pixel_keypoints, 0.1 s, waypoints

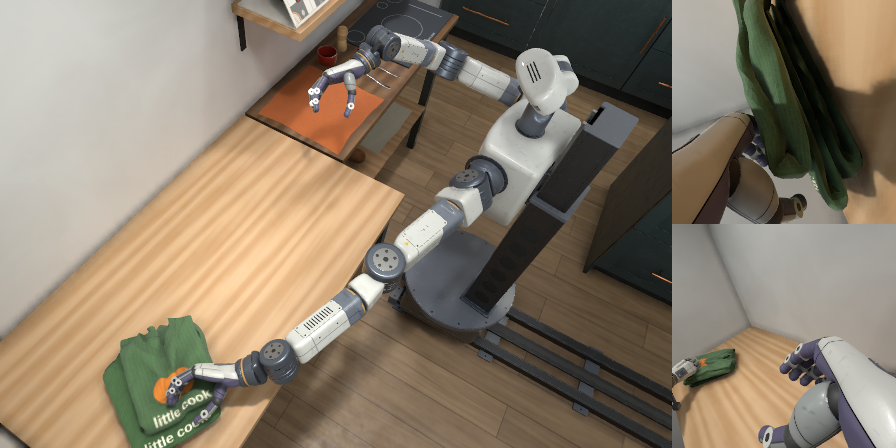R -10 -289 1167, -16 99 1, -98 -16 -13, 62, tips 15 8 124, 21 86 125, 4 85 125, -13 86 122, -28 88 109. L -314 390 980, -59 80 -14, 80 55 -24, 50, tips 15 -15 124, 21 -82 125, 4 -78 125, -13 -78 121, -28 -80 109. Base. Camera 1917, 7 -56 -83

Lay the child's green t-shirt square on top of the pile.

R503257500512332500478322500t500500500i500500500m500500500l500500500 L389704498364789499342760498t500500500i500504500m500500500r500500500l500501500 B500500500
